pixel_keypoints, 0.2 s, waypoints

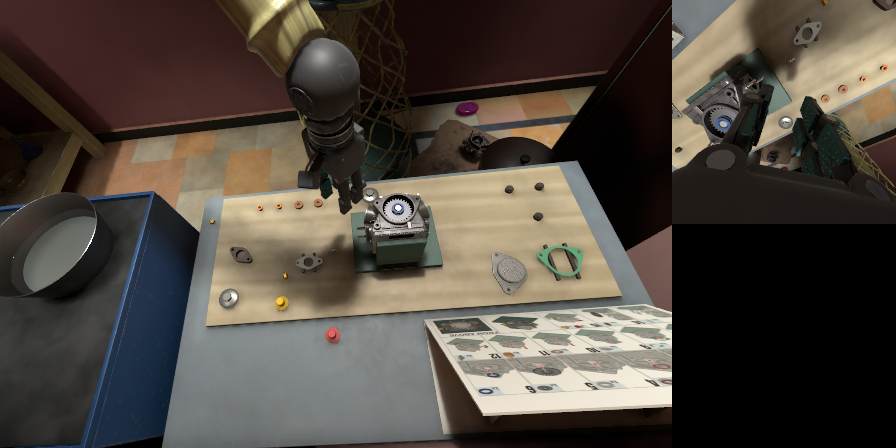R 10 -58 570, 11 47 88, -69 -60 41, 37. Camera 670, -10 -47 -87

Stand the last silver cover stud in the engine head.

R487423585509487575483471564
